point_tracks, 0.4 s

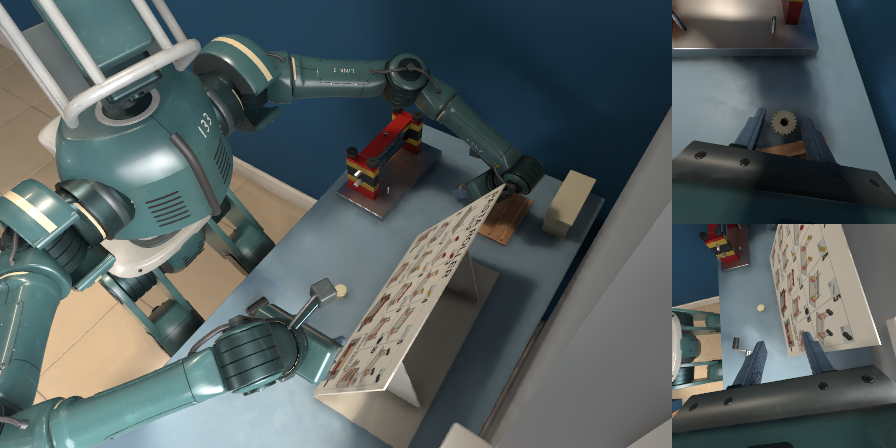R -22 155 728, 33 8 94, 84 43 -33, 50. L 308 -84 1204, -29 6 95, 83 -48 28, 50. Base. Camera 950, -7 -60 -80
0: (283.8, 344.0, 0.615)
1: (299.3, 320.0, 0.740)
2: (340.5, 344.8, 0.716)
10: (496.3, 180.1, 1.090)
11: (477.3, 180.2, 1.214)
12: (454.6, 193.9, 1.195)
base: (0.000, 0.000, 0.000)

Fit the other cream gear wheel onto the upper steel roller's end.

10: (496.4, 180.1, 1.090)
11: (472.5, 183.1, 1.210)
12: (459.6, 191.0, 1.199)
